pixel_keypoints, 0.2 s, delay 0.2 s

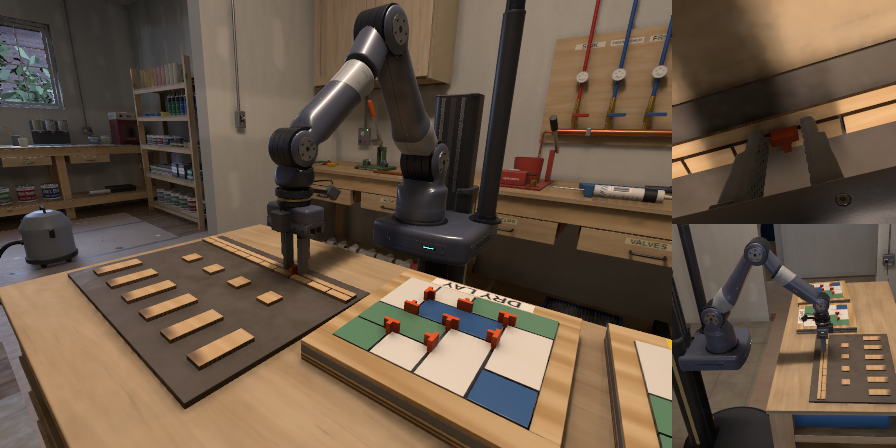R -79 80 657, -2 96 27, 76 18 -63, 30. Base. Camera 290, 2 -96 -27

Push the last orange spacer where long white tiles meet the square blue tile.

R458470500456557486463561514 B500500500
